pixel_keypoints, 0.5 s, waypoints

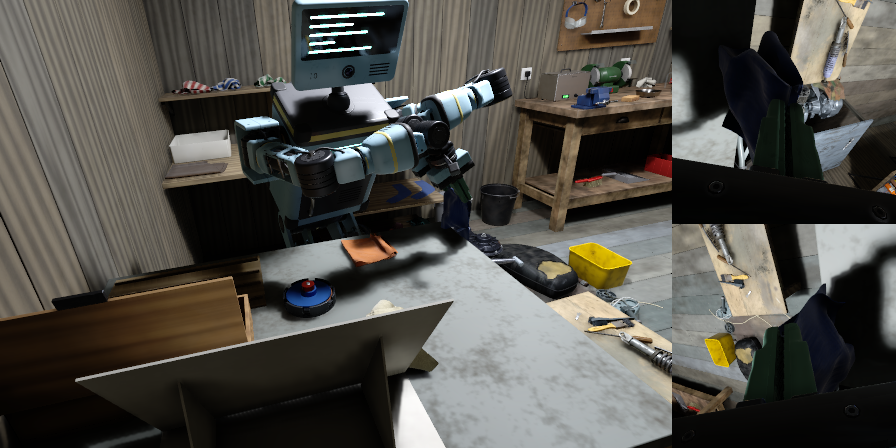R 356 -75 1093, 55 73 41, -80 60 1, 3. L 330 -114 1192, 57 78 26, 81 -59 -2, 2. Base. Camera 558, -7 -91 -42

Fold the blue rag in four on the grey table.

R625404515648450513643456513 L603391513627436512623440512 B500500500
